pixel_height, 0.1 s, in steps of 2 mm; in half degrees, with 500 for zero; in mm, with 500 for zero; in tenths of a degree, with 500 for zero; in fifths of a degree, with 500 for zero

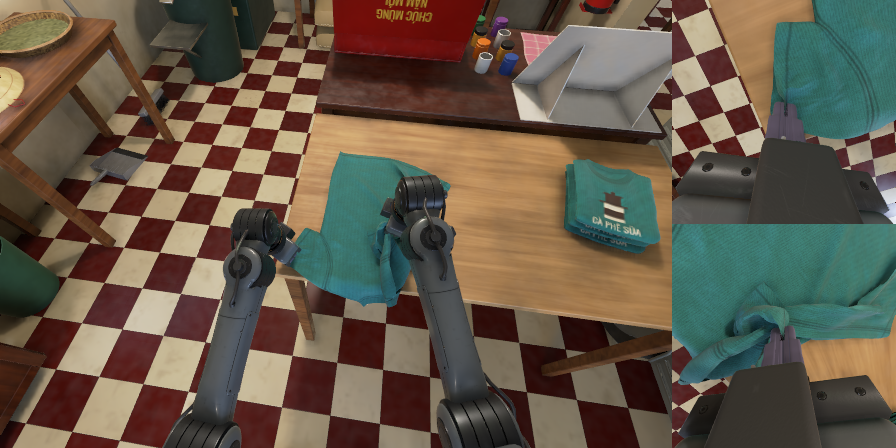R 139 640 397, -2 95 31, 39 -28 88, 4. L -116 708 354, 16 97 21, 80 0 -60, 2. Base. Head 8 58. Camera 1506, 0 85 53, 100 0 0

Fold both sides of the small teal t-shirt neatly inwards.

R394223431500506501503 L288254399500500500498 E499500
